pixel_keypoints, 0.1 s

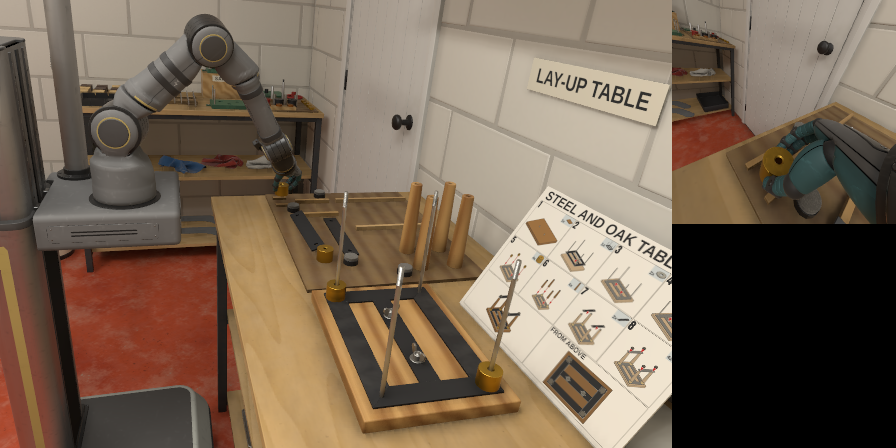R -154 -107 1473, -42 62 67, 73 -21 65, 32, tips 12 16 104, 20 60 105, 5 61 105. Base. Camera 571, 9 -91 -40

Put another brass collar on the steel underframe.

R459391447440438457451435449t502520495i499492498m500489497 B500500500
